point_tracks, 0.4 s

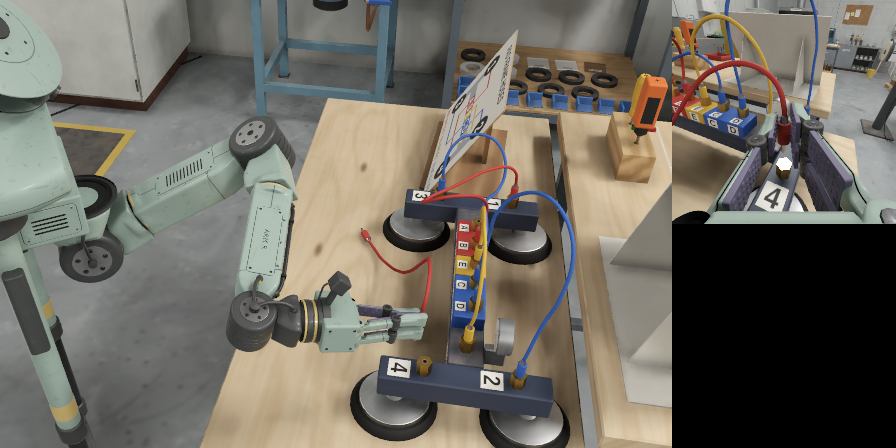R 115 148 1117, 97 3 26, 20 56 -81, 13. Base. Camera 1023, 1 -78 -62
0: (334.1, 319.9, 1.086)
1: (406.8, 312.4, 1.130)
2: (413.0, 326.8, 1.103)
base: (0.000, 0.000, 0.000)

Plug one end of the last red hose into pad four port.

0: (344.9, 343.5, 1.113)
1: (418.1, 333.6, 1.146)
2: (421.7, 343.3, 1.130)
